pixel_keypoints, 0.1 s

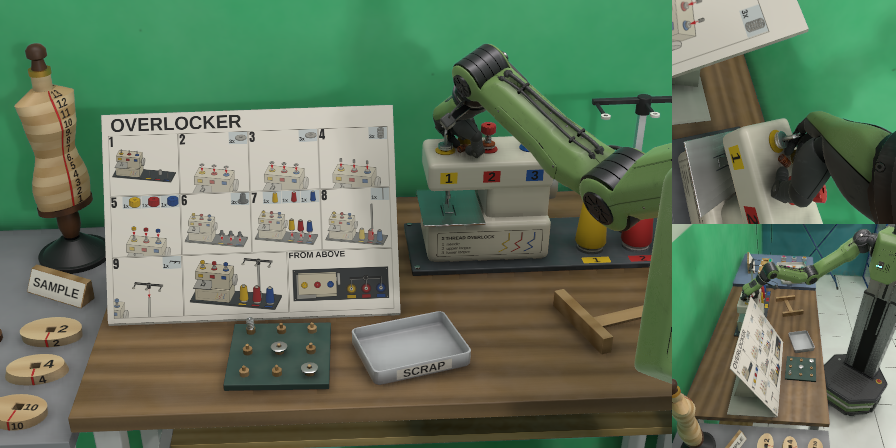R 223 -125 1573, 37 69 62, -53 -40 75, 11, tips 17 29 107, 18 65 108, 6 44 74, -10 40 66. Base. Camera 856, -3 -87 -48

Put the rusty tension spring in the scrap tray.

R607310500632394501623387499t500502500i500497500m500500500r500500499 B500500500
